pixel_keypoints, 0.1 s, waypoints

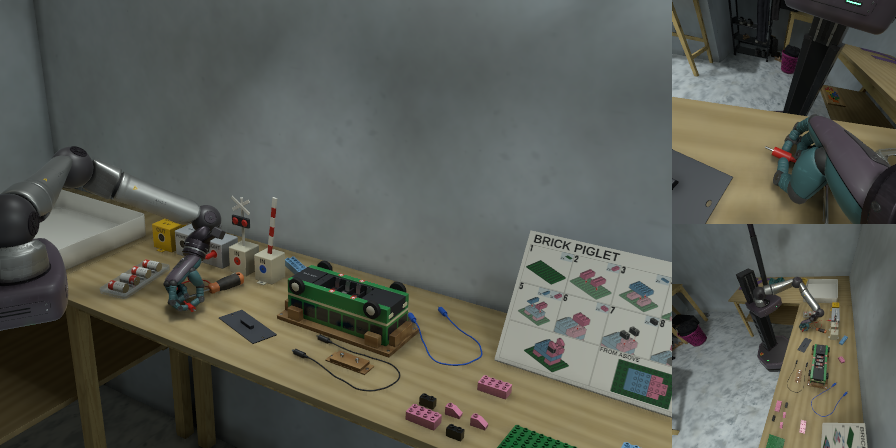R -361 214 1950, 24 97 5, -78 23 -58, 1, tips 18 34 106, 19 57 108, 7 44 64, -10 41 57, -21 41 52. Base. Camera 943, 0 -93 -37

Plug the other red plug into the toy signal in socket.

R341523498359589503356591503t502510495i501489494m500501498r500502499l500501499 B500501500
